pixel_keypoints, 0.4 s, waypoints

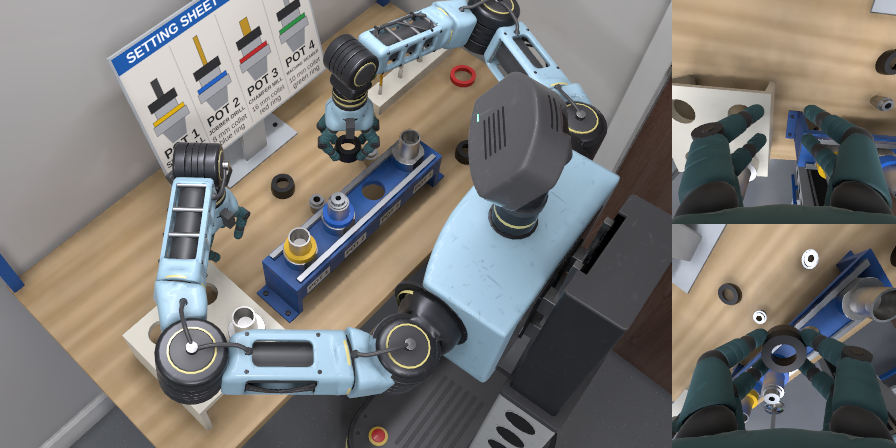R 22 -141 1371, -1 52 86, 100 -2 2, 32, tips 19 -24 130, 19 24 131, -19 22 131, -19 -23 131. L -204 25 1304, 0 51 86, 62 -67 40, 40, tips 19 28 131, 19 -28 131, -19 -28 131, -19 28 131. Base. Camera 1301, 0 -52 -86

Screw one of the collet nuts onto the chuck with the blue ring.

R503368447493436449512426453t500510497i500484495m500485494r500515495 L373466500393505499372537501t500500500i500500500m500500500 B500500500
